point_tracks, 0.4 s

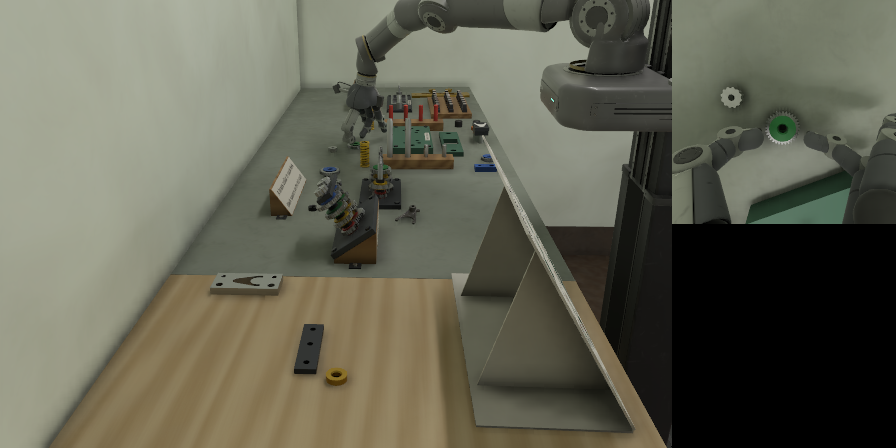R 65 -262 1994, -13 88 46, 51 -34 79, 49, tips 0 -37 158, 30 125 157, 0 35 161, -30 125 157. Base. Camera 552, -3 -92 -38
0: (361.7, 100.4, 1.938)
1: (350.5, 140.7, 1.967)
2: (361.3, 135.4, 2.021)
3: (0.000, -0.037, 0.158)
4: (0.030, 0.125, 0.157)
5: (0.000, 0.035, 0.161)
6: (-0.030, 0.125, 0.157)
base: (0.000, 0.000, 0.000)

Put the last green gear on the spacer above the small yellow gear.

0: (360.8, 104.4, 1.943)
1: (349.6, 144.5, 1.971)
2: (360.5, 139.1, 2.026)
3: (0.000, -0.038, 0.158)
4: (0.030, 0.124, 0.158)
5: (0.000, 0.035, 0.160)
base: (0.000, 0.000, 0.001)
